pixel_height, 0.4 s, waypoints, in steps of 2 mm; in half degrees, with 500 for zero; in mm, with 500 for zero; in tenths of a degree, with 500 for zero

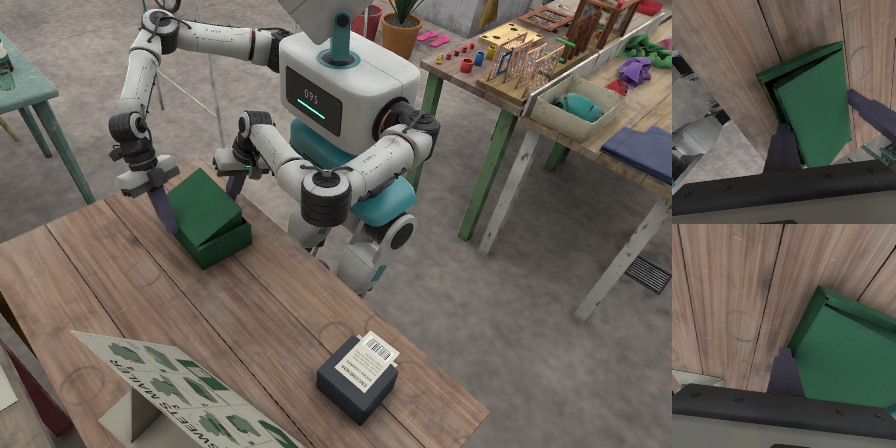R -352 850 800, 26 93 -27, 60 6 80, 0. L -225 834 893, -33 94 8, -85 -26 -46, 0. Base. Camera 1722, 4 71 70, 100 -6 0

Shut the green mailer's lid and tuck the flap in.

R163217449500499499500 L228200441500500500500 B500500500
